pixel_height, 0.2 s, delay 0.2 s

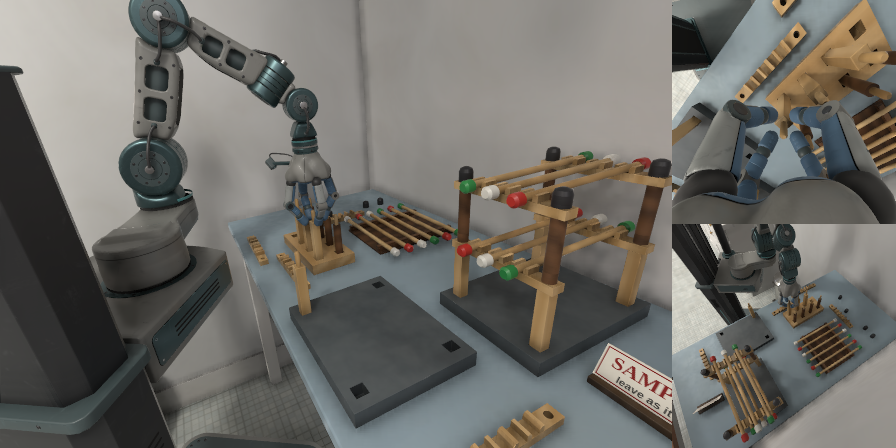R -83 287 784, 0 100 0, 90 0 44, 30, tips 0 -24 157, 24 0 158, 0 25 157, -25 0 157. Base. Camera 431, -4 37 93, 100 10 0

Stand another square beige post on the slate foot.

R313220131500500500487t500508500i492500500m500494500r506500500 B500500500
